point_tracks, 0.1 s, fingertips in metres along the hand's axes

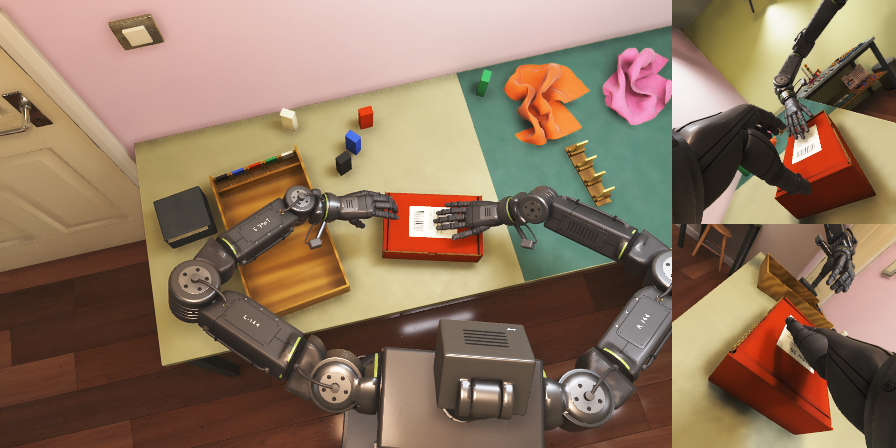R 320 14 1442, -9 30 95, -99 -10 -6, 23, tips 47 87 62, 23 120 82, 4 125 90, -15 121 83, -34 103 72. L 95 -9 1367, 56 25 79, -82 28 49, 74, tips 13 5 104, 18 -82 106, 4 -83 105, -10 -83 103, -23 -83 88. Base. Camera 1448, -5 -31 -95
0: (485.2, 212.8, 1.328)
1: (477.5, 229.7, 1.444)
2: (459.8, 227.9, 1.441)
3 thumb: (0.047, 0.087, 0.062)
4 index: (0.023, 0.120, 0.082)
5 middle: (0.004, 0.125, 0.090)
6 ring: (-0.015, 0.121, 0.083)
7 little: (-0.034, 0.103, 0.072)
10: (348.3, 204.4, 1.272)
11: (359.4, 224.8, 1.390)
12: (395.1, 213.1, 1.344)
13 thumb: (0.013, 0.005, 0.104)
14 index: (0.018, -0.082, 0.106)
15 middle: (0.004, -0.083, 0.105)
16 ring: (-0.010, -0.083, 0.103)
17 little: (-0.023, -0.083, 0.088)
base: (0.000, 0.000, 0.000)

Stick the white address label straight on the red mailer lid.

0: (475.6, 213.4, 1.337)
1: (469.0, 230.2, 1.452)
2: (450.8, 228.2, 1.449)
4 index: (0.023, 0.122, 0.080)
5 middle: (0.004, 0.128, 0.087)
6 ring: (-0.015, 0.121, 0.082)
7 little: (-0.034, 0.104, 0.072)
10: (339.8, 211.1, 1.250)
11: (342.6, 232.8, 1.370)
12: (380.4, 219.2, 1.340)
13 thumb: (0.013, 0.004, 0.104)
16 ring: (-0.010, -0.082, 0.102)
17 little: (-0.023, -0.084, 0.088)
